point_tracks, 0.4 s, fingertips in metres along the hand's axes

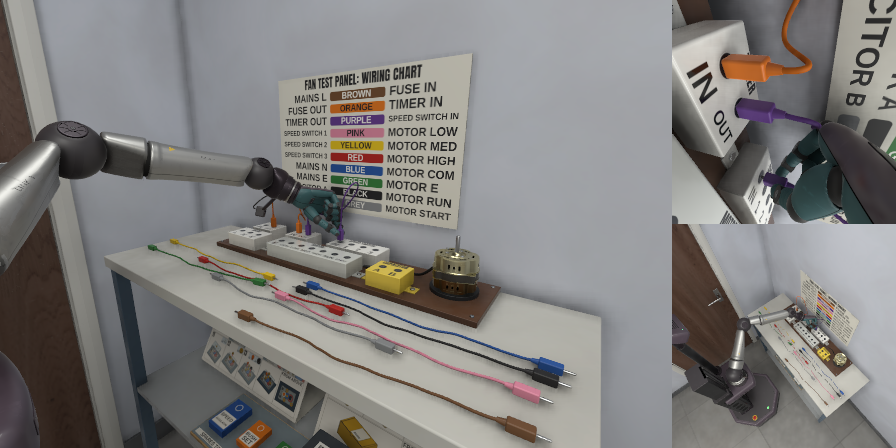R 4 18 838, 62 73 -30, 61 -20 77, 0, tips 14 37 124, 16 58 126, 6 45 63, -10 43 56, -22 42 51. Base. Camera 302, 0 -97 -25
0: (308.0, 196.2, 0.874)
1: (334.2, 230.9, 0.830)
2: (339.0, 229.2, 0.845)
3 thumb: (0.014, 0.037, 0.124)
4 index: (0.016, 0.058, 0.126)
5 middle: (0.006, 0.045, 0.063)
6 ring: (-0.010, 0.043, 0.056)
7 little: (-0.022, 0.042, 0.051)
base: (0.000, 0.000, 0.000)

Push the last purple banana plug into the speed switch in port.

0: (308.1, 202.5, 0.875)
1: (333.9, 237.7, 0.830)
2: (338.8, 235.9, 0.846)
3 thumb: (0.019, 0.065, 0.111)
4 index: (0.022, 0.028, 0.111)
6 ring: (-0.011, 0.043, 0.056)
